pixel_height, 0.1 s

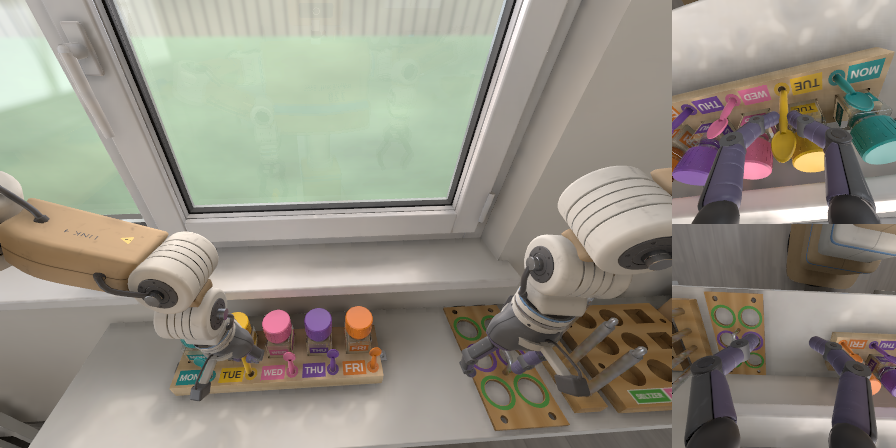R 255 451 203, 0 100 0, -100 0 -6, 60, tips 0 -39 146, 0 38 146. L -185 541 265, 1 97 23, -99 -2 13, 7, tips 0 11 146, 0 -12 146. Base. Camera 653, 0 61 79, 100 0 0

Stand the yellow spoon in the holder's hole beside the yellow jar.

R494367202500500500499t500500500i500500500 L243358108501500498493t500493497i500510496
